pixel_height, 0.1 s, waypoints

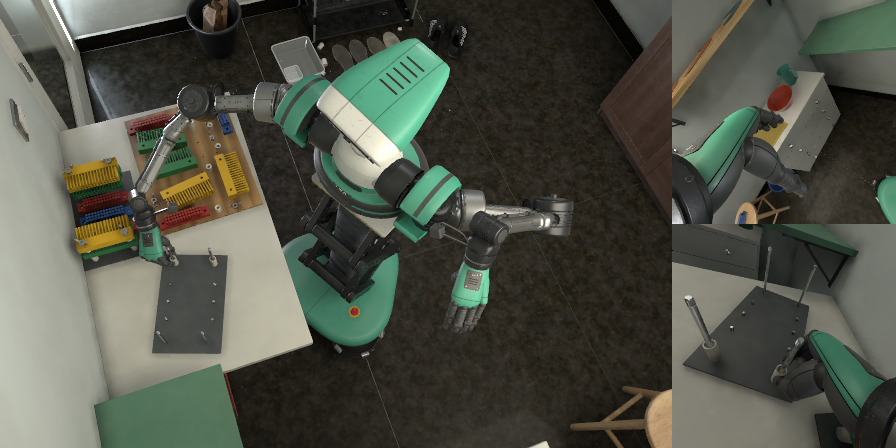R -383 1718 643, 35 94 -2, -4 0 -100, 5, tips 15 32 124, 15 60 126, 7 45 62, -10 43 56, -22 42 51. L 356 1284 392, -1 100 -1, 19 1 98, 96, tips 15 12 123, 21 -106 124, 4 -106 125, -13 -107 122, -28 -104 102. Base. Camera 1766, 6 91 41, 100 -7 0

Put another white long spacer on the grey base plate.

R171258048500501500502t501498500i500501500m500500500r500499501l501499502 L451301481 B500500500
